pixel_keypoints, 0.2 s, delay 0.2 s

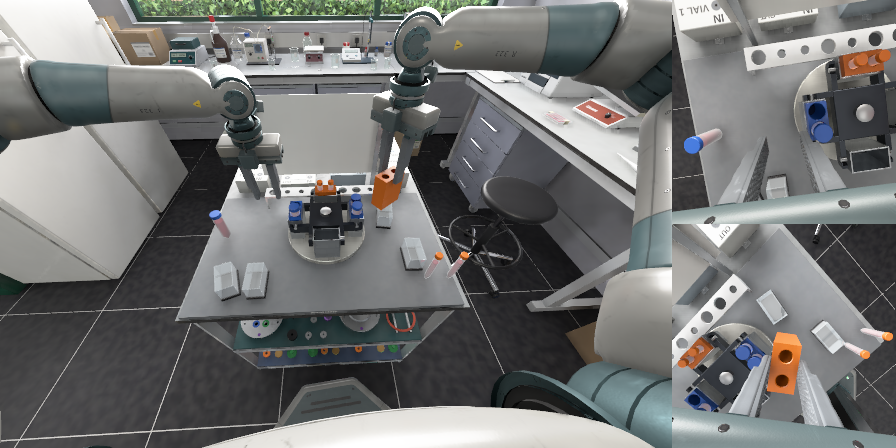R 134 -124 552, 1 66 75, 64 57 -51, 36. L -186 -83 609, 0 58 82, 100 -3 2, 45. Base. Camera 600, 0 -66 -75

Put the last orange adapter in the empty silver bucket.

R523340397515413416523430411 L371405527402460514378461513 B500500500
